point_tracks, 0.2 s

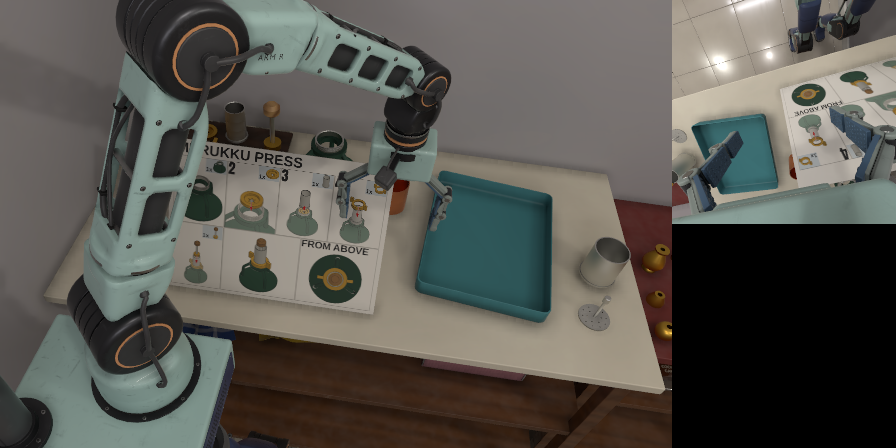R 88 -8 965, -7 66 75, -99 -15 3, 138. Base. Camera 964, 6 -66 -75
0: (397.9, 166.5, 0.876)
1: (433.3, 225.4, 0.963)
2: (340.8, 211.7, 0.968)
base: (0.000, 0.000, 0.000)

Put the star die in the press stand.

0: (389.7, 142.4, 0.860)
1: (426.5, 204.4, 0.947)
2: (332.9, 189.1, 0.955)
